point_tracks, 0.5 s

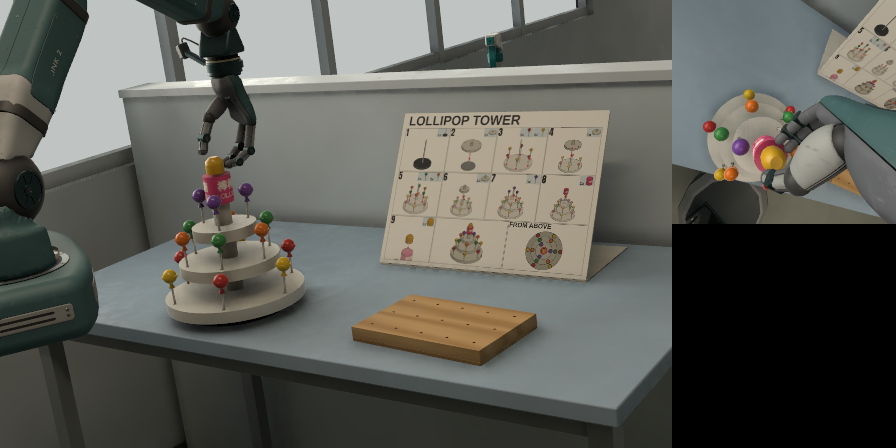R -208 -121 1785, -39 91 -11, 73 38 56, 35, tips 15 22 124, 21 72 125, 4 72 125. Base. Camera 598, -13 -96 -26
0: (243.1, 90.7, 1.797)
1: (202.5, 146.3, 1.769)
2: (228.0, 159.6, 1.800)
3: (0.015, 0.022, 0.124)
4: (0.021, 0.072, 0.125)
5: (0.004, 0.072, 0.125)
base: (0.000, 0.000, 0.000)

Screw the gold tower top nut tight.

0: (201.6, 93.7, 1.830)
1: (209.0, 146.0, 1.759)
2: (212.0, 160.4, 1.810)
5: (0.004, 0.072, 0.126)
